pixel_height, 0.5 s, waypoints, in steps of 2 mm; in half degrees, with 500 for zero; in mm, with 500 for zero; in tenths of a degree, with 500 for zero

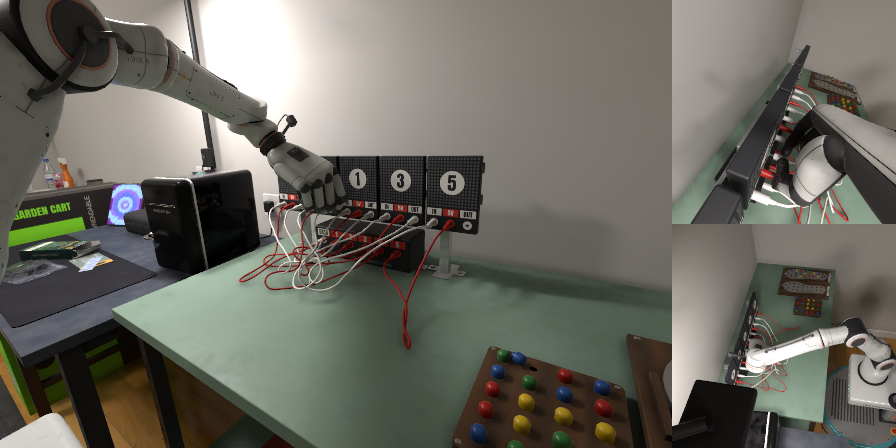R -33 195 771, 18 94 28, 79 3 -61, 0, tips 26 53 155, 26 79 157, 9 64 89, -14 61 80, -32 59 73. Base. Camera 1097, -2 28 96, 100 6 0

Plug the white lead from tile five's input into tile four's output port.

R326213451500500500501t502515493i503487493m500500500r500500499l501500499 B500500500
